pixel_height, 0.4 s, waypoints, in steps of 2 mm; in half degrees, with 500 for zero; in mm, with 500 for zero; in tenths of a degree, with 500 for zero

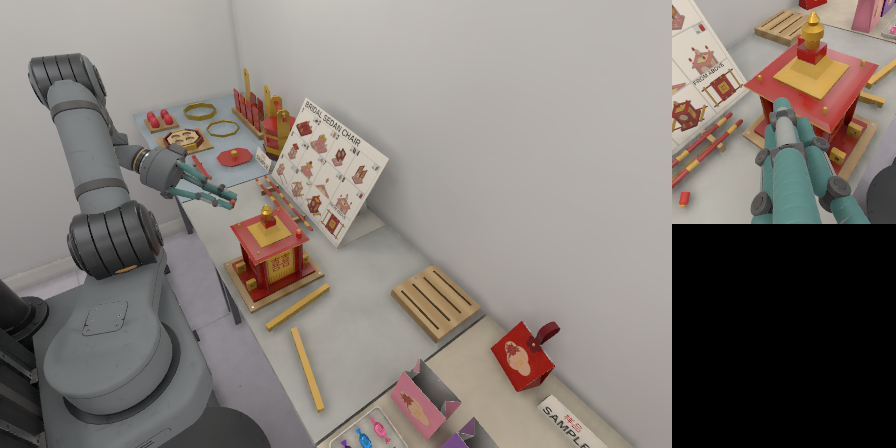R -235 560 650, 92 36 -16, 6 -54 -84, 18. Base. Camera 1505, 4 70 72, 100 -5 0

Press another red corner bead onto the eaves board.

R232207477502502467491 B500499500
